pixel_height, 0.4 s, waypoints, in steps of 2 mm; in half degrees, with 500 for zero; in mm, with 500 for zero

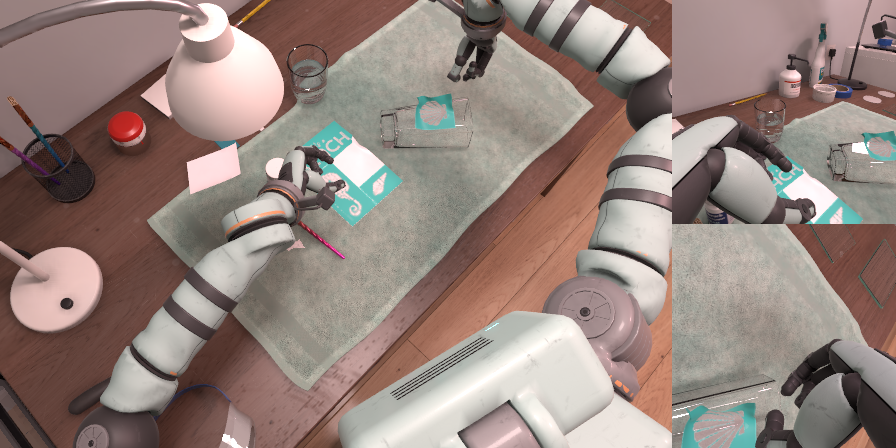R 212 777 601, -32 84 -45, 69 53 50, 9, tips 15 24 90, 14 55 92, 5 36 62. L -2 744 411, 68 67 29, 39 0 -92, 18, tips 13 -18 104, 13 -61 105, 5 -36 62. Camera 1658, 0 92 40, 100 0 0

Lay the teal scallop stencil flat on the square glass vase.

R459081441500500500497t502502503i500499500m500501503 L332171457500500500501t500499500i500500501m500500500
